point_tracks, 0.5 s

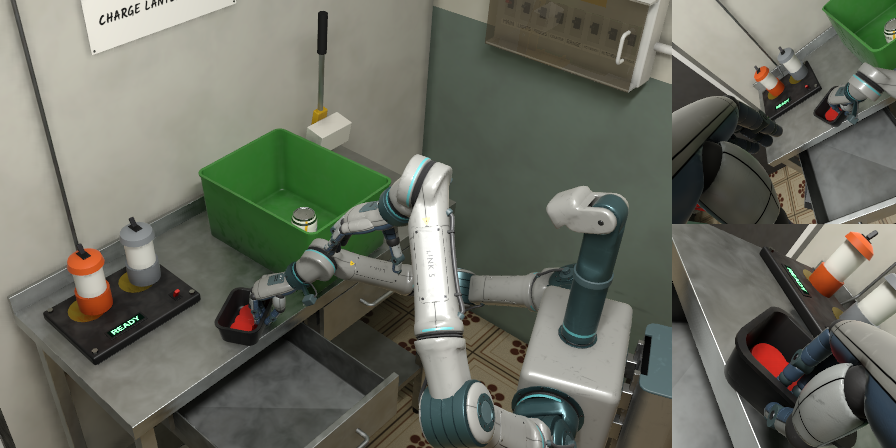R -166 219 1814, -15 79 60, -98 -18 -1, 3, tips 15 39 122, 21 61 122, 4 54 123, -12 53 119, -28 60 108. L 55 52 1358, 0 80 60, 83 33 -45, 93, tips 15 10 122, 21 -103 119, 4 -105 123, -13 -106 119, -28 -102 98. Camera 2205, 0 -80 -60
0: (268.3, 279.4, 1.742)
1: (267.9, 319.2, 1.814)
2: (257.9, 317.3, 1.814)
3: (0.015, 0.039, 0.122)
4: (0.021, 0.061, 0.122)
5: (0.004, 0.054, 0.123)
6: (-0.012, 0.053, 0.119)
7: (-0.028, 0.060, 0.108)
10: (368.5, 196.2, 1.286)
11: (395.3, 265.0, 1.333)
12: (339.6, 241.9, 1.383)
13: (0.015, 0.010, 0.122)
14: (0.021, -0.103, 0.119)
15: (0.004, -0.105, 0.123)
16: (-0.013, -0.106, 0.119)
17: (-0.028, -0.102, 0.098)

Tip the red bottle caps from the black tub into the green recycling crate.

0: (268.2, 271.5, 1.730)
1: (267.1, 311.8, 1.802)
2: (258.5, 310.2, 1.801)
3: (0.020, 0.073, 0.103)
4: (0.020, 0.043, 0.116)
5: (0.005, 0.040, 0.116)
7: (-0.027, 0.055, 0.108)
